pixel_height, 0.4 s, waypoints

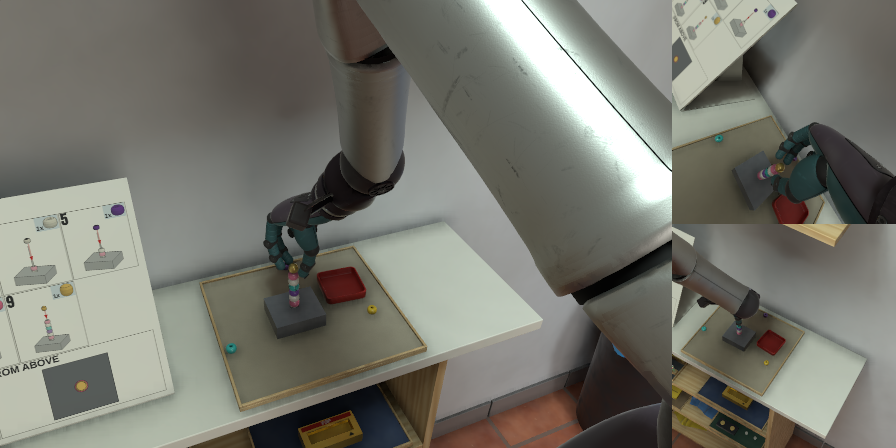R -50 512 624, -1 100 0, -79 -1 61, 21, tips 15 29 125, 24 65 125, 6 65 125, -10 40 66, -21 40 59. Camera 630, 1 57 82, 100 -2 0

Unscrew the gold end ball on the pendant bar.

R292264117499614499499t500500500i500500500m500500500r500500500l500500500
